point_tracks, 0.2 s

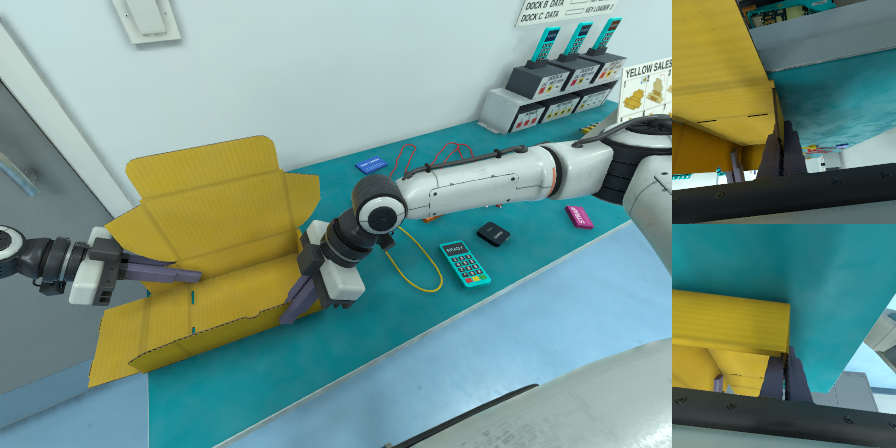R -84 155 477, -53 70 48, 32 69 -65, 4. L -280 98 541, 75 23 62, -35 -65 67, 2. Base. Head -20 46. Camera 486, 0 -69 -72
0: (321.7, 269.8, 0.419)
1: (285.1, 306.5, 0.485)
2: (287.9, 319.0, 0.469)
10: (116.3, 264.7, 0.467)
11: (192.2, 268.5, 0.549)
12: (192.3, 277.3, 0.534)
base: (0.000, 0.000, 0.000)
head: (-0.350, 0.804)

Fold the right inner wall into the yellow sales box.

0: (322.9, 270.3, 0.422)
1: (285.4, 307.5, 0.485)
2: (288.1, 317.9, 0.472)
10: (116.4, 267.0, 0.470)
11: (191.7, 271.3, 0.551)
12: (191.7, 279.3, 0.538)
